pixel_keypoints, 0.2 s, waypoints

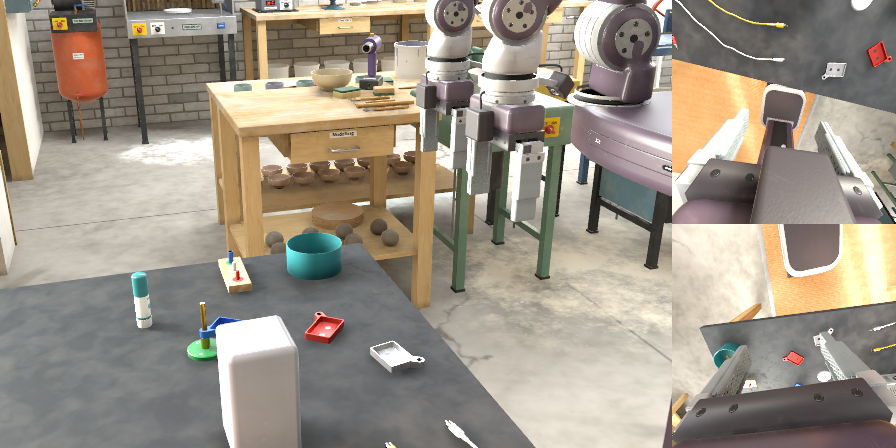R 177 -118 1228, 1 93 37, 34 34 -88, 94. L 204 -34 932, 1 93 37, -34 -34 88, 94. Base. Camera 633, -1 -93 -37

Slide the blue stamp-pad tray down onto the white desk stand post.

R611282500592378500625405500 L671315500641437500690479500 B513497511
